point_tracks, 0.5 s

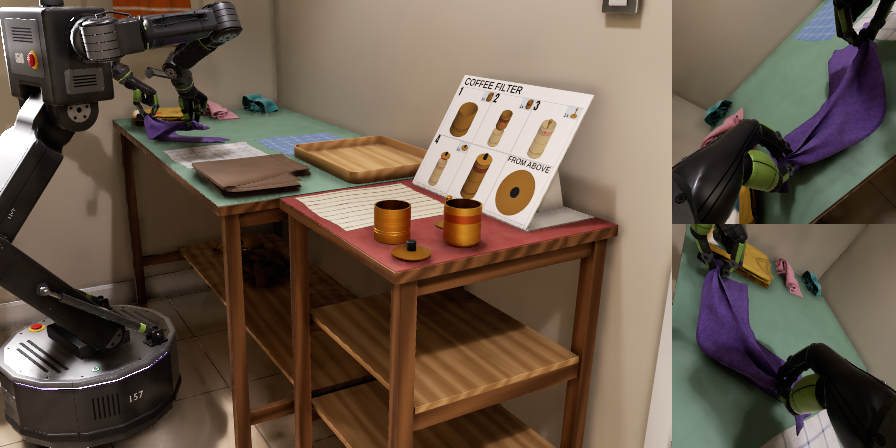R -472 -325 2260, 0 95 31, 24 -30 92, 0, tips 17 44 122, 24 59 126, 5 57 124, -10 43 56, -22 42 51. L -664 -382 2448, 1 95 32, -95 12 -30, 1, tips 18 -41 122, 25 -59 125, 6 -56 124, -10 -43 56, -22 -42 51. Base. Camera 1243, -1 -95 -31
0: (187.1, 85.4, 2.223)
1: (188.1, 123.3, 2.250)
2: (190.8, 122.3, 2.269)
3: (0.017, 0.044, 0.122)
4: (0.024, 0.059, 0.126)
5: (0.005, 0.057, 0.124)
6: (-0.010, 0.043, 0.056)
7: (-0.022, 0.042, 0.051)
10: (142.4, 79.7, 2.409)
11: (142.8, 114.5, 2.444)
12: (149.0, 114.1, 2.451)
13: (0.018, -0.041, 0.122)
14: (0.025, -0.059, 0.125)
15: (0.006, -0.056, 0.124)
16: (-0.010, -0.043, 0.056)
17: (-0.022, -0.042, 0.051)
base: (0.000, 0.000, 0.000)

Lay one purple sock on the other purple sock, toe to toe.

0: (197.8, 95.2, 2.261)
1: (198.7, 132.4, 2.289)
2: (201.2, 131.3, 2.307)
3: (0.017, 0.054, 0.117)
4: (0.022, 0.050, 0.122)
5: (0.006, 0.052, 0.120)
6: (-0.010, 0.042, 0.058)
7: (-0.021, 0.041, 0.052)
10: (153.1, 88.8, 2.448)
11: (153.4, 123.0, 2.483)
12: (159.1, 122.6, 2.489)
13: (0.017, -0.054, 0.117)
14: (0.022, -0.050, 0.122)
15: (0.006, -0.050, 0.121)
16: (-0.010, -0.042, 0.058)
17: (-0.021, -0.041, 0.052)
